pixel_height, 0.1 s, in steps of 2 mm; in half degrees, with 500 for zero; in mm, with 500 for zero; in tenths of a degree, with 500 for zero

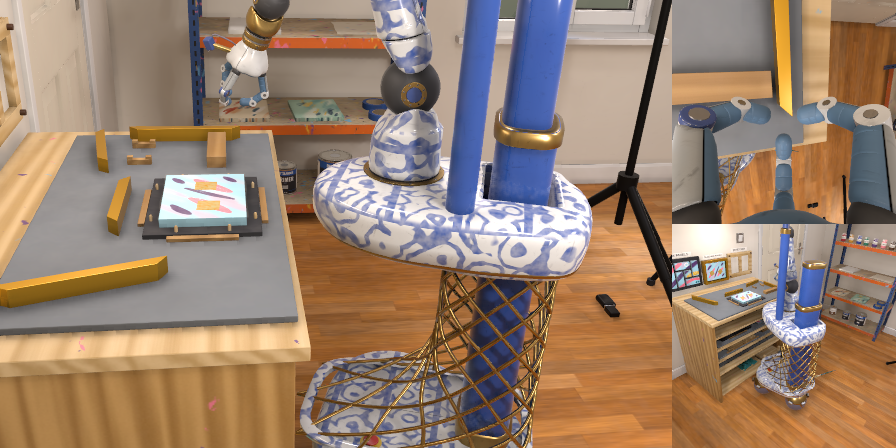R -216 483 1620, -37 91 18, 39 -2 92, 30, tips 0 -23 133, 20 11 132, -20 11 133. Base. Camera 1391, 2 43 90, 100 -3 0

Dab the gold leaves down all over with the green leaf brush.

R248096453504516497501t500500500i500500500m499500500 B500500500
